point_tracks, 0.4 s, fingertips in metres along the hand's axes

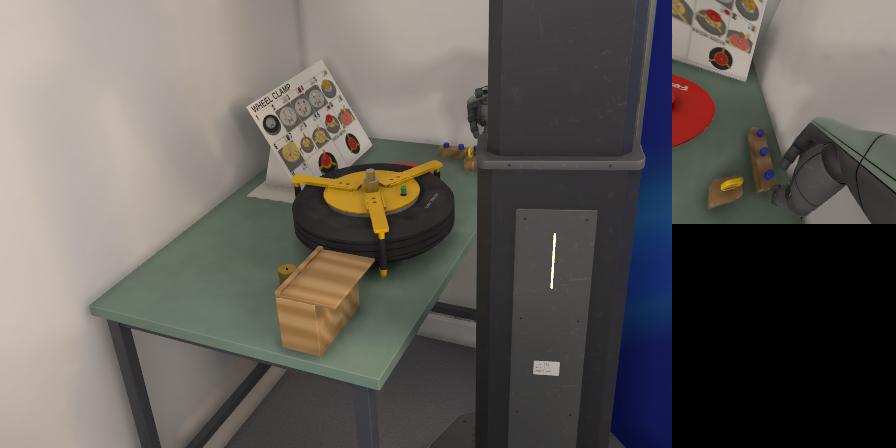R 411 -251 2155, 8 88 48, -37 -42 83, 14, tips 20 33 149, 21 79 150, 8 53 90, -13 48 80. Base. Camera 1647, -8 -88 -47
0: (480.6, 93.8, 2.098)
1: (483.4, 136.3, 2.141)
2: (477.1, 132.4, 2.169)
3 thumb: (0.020, 0.033, 0.149)
4 index: (0.021, 0.079, 0.150)
5 middle: (0.008, 0.053, 0.090)
6 ring: (-0.013, 0.048, 0.080)
base: (0.000, 0.000, 0.000)

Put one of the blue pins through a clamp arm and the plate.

0: (476.2, 98.4, 2.111)
1: (479.0, 140.5, 2.154)
2: (472.8, 136.7, 2.182)
4 index: (0.020, 0.079, 0.150)
